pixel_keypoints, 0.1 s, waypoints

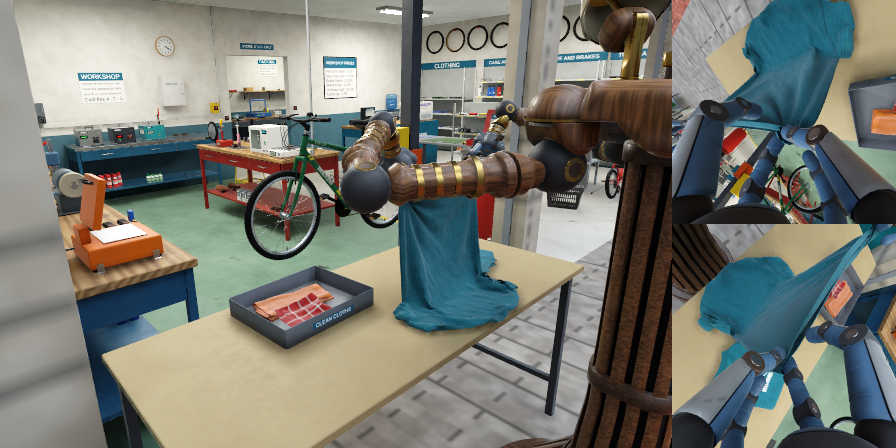R 537 -188 1752, -44 90 -2, -64 -30 70, 0, tips 0 -10 182, 55 0 179, 0 8 183, -55 0 178. L 236 -101 1500, 36 66 66, -29 75 -60, 1, tips 0 8 179, 55 0 179, 0 -12 179, -55 0 179. Base. Camera 789, -3 -96 -29

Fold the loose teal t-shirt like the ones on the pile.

R643394517631435516628434516t500536473i500500500m500448459r500500500 L552424520563464520563460516t500471478i501500501m501541466r499500501
